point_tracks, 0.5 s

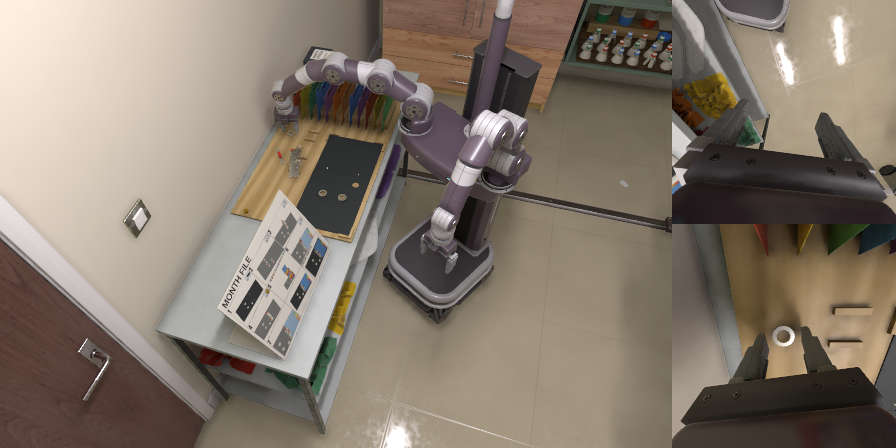R -196 -407 2077, 8 48 87, 99 9 -14, 47. L 328 113 1578, 7 58 81, 67 58 -47, 94. Base. Camera 1482, -6 -58 -81
0: (284.4, 108.6, 1.972)
1: (281.7, 127.4, 2.081)
2: (296.9, 128.3, 2.072)
10: (439.9, 237.3, 1.480)
11: (449.5, 268.8, 1.551)
12: (422.7, 247.3, 1.604)
base: (0.000, 0.000, 0.000)

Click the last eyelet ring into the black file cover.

0: (284.7, 112.3, 1.985)
1: (282.0, 130.8, 2.095)
2: (297.0, 131.8, 2.085)
10: (439.9, 237.3, 1.480)
11: (449.5, 268.8, 1.551)
12: (422.7, 247.2, 1.604)
